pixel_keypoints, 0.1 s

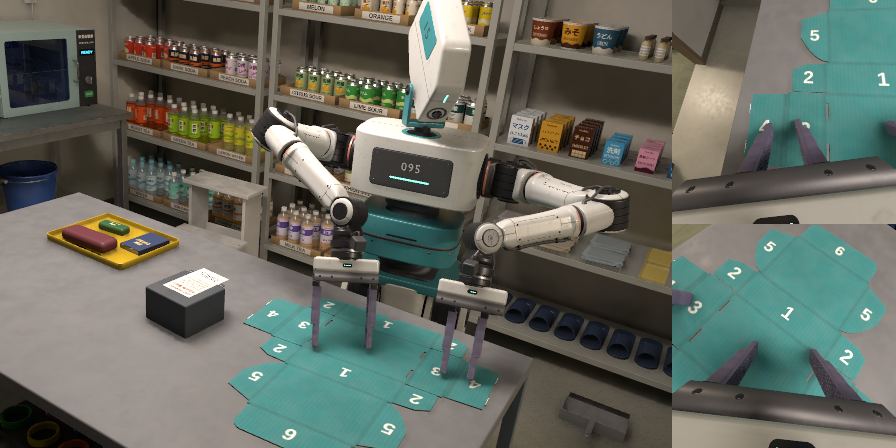R 11 234 1300, -6 100 -7, -99 -7 -9, 95. L 232 279 1244, -20 98 -6, -96 -18 21, 40. Base. Camera 718, 9 -92 -37

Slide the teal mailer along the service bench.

R509574497533668492475661498 L628607503601691507628702508 B500500500
